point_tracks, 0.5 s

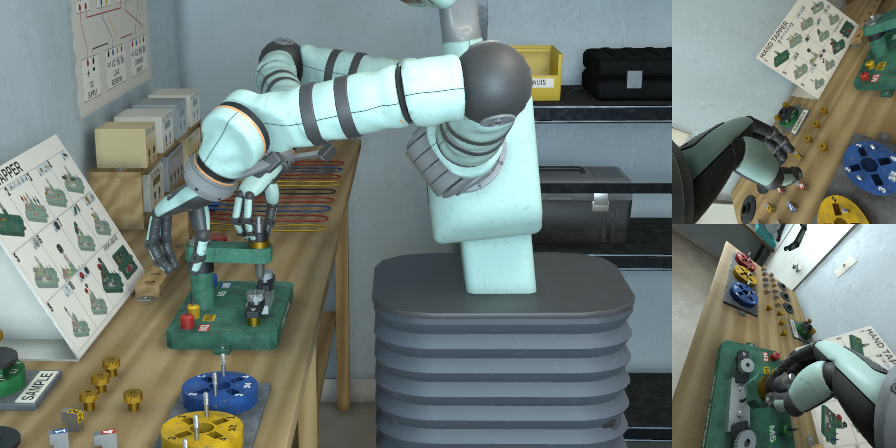R -124 13 1783, 1 97 24, -69 18 -70, 20, tips 13 22 104, 20 55 106, 5 54 105. L -189 50 1379, 1 97 26, 92 9 -39, 19, tips 13 -24 105, 20 -55 105, 5 -55 105. Base. Camera 617, -1 -97 -26
0: (255.2, 157.2, 1.754)
1: (266.3, 229.0, 1.797)
2: (247.7, 233.7, 1.769)
3: (0.013, 0.022, 0.104)
4: (0.020, 0.055, 0.106)
5: (0.005, 0.054, 0.105)
10: (176.3, 168.2, 1.348)
11: (194.9, 265.2, 1.371)
12: (167.8, 262.0, 1.386)
13: (0.013, -0.024, 0.105)
14: (0.020, -0.055, 0.105)
15: (0.005, -0.055, 0.105)
base: (0.000, 0.000, 0.000)

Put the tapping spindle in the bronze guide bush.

0: (255.0, 157.4, 1.754)
1: (266.8, 229.0, 1.798)
2: (246.9, 234.1, 1.768)
3: (0.013, 0.021, 0.104)
4: (0.020, 0.057, 0.106)
5: (0.005, 0.056, 0.105)
10: (176.4, 168.2, 1.348)
11: (195.3, 265.3, 1.371)
12: (167.6, 262.0, 1.386)
13: (0.012, -0.023, 0.104)
14: (0.020, -0.056, 0.105)
